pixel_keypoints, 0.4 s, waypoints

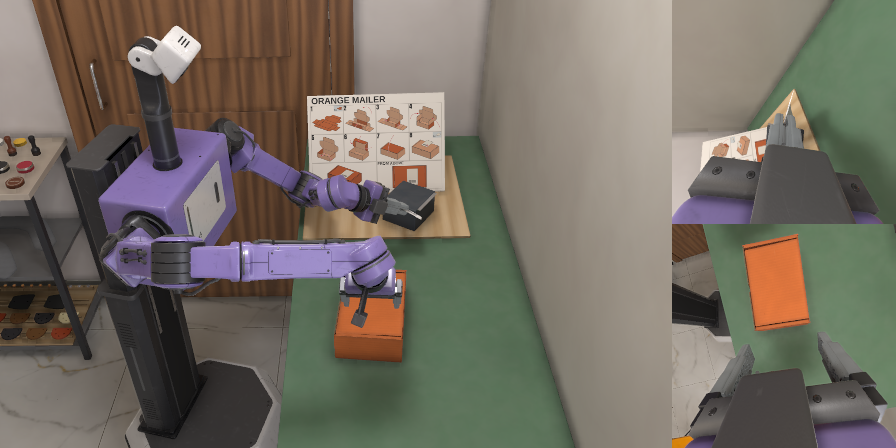R 74 156 1385, 7 44 90, 100 3 -9, 92. L 168 -40 1727, 82 16 54, -33 91 24, 4. Base. Camera 2000, -3 -80 -60

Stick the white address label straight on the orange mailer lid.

R533579500 L508474480547513457550505456 B500500500
